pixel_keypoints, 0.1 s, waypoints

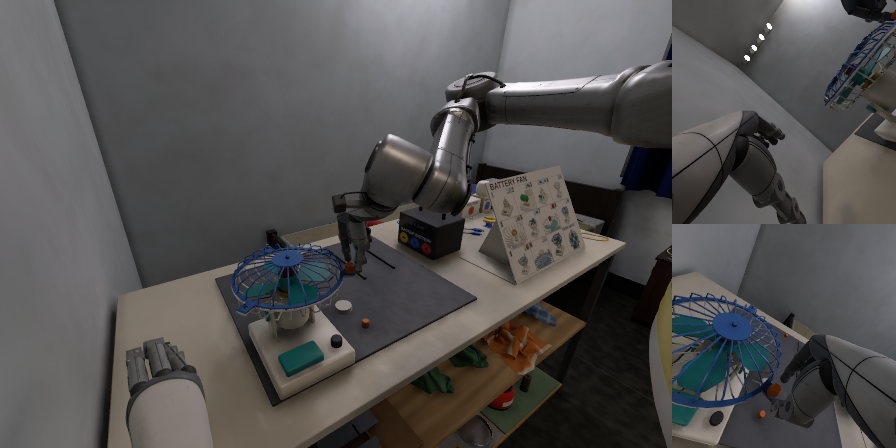R 33 72 601, 1 92 39, -36 -36 86, 15, tips 15 29 134, 16 74 135, 7 47 76, -11 45 67. L -212 221 379, -59 33 74, 25 94 -23, 104, tips 9 10 133, 25 -112 135, 7 -113 135, -11 -113 131. Base. Camera 507, -1 -92 -39

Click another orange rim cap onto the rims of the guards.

R527495574533579571519567567t500499500i500499500m500500502r500498504 L352782501336845501324687501m500500500 B500500500
